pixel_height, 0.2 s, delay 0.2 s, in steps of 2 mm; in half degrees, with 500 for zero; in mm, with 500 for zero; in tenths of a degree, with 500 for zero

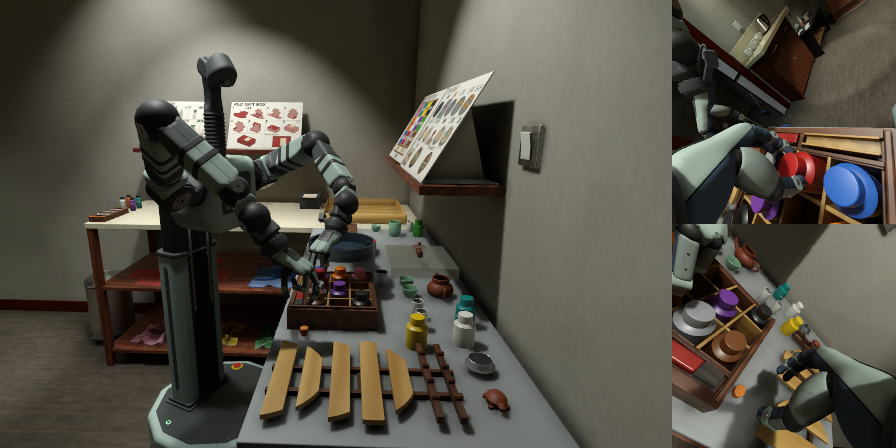R -79 376 821, -1 100 -1, 98 0 -21, 45, tips 13 10 104, 20 68 105, 6 69 106, -8 34 55. L -41 388 1006, -2 100 1, 61 0 80, 25, tips 12 -20 104, 20 -57 105, 5 -58 105, -8 -37 47. Base. Camera 1282, 0 25 97, 100 -1 0

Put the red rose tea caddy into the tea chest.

R298295453500500500501t500500500i500500500m500501500r500500500 L318275440500500500485t502485496i499508498m500507497r500500500 B500500500
